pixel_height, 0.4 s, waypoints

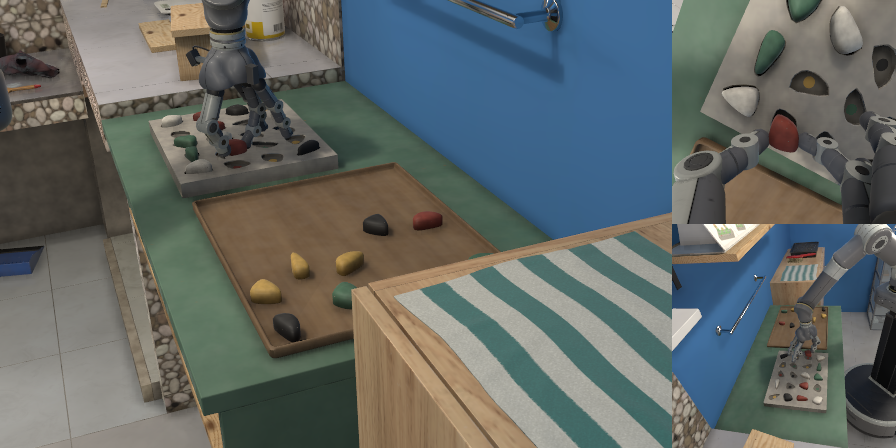R -210 554 1453, -4 100 3, 67 0 75, 31, tips 0 -29 176, 30 94 177, 0 25 178, -30 99 175. Base. Camera 628, -2 45 89, 100 5 0

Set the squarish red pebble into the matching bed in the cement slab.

R235149057500500500485t500507499i500500500m500488497r500500500 B500500500
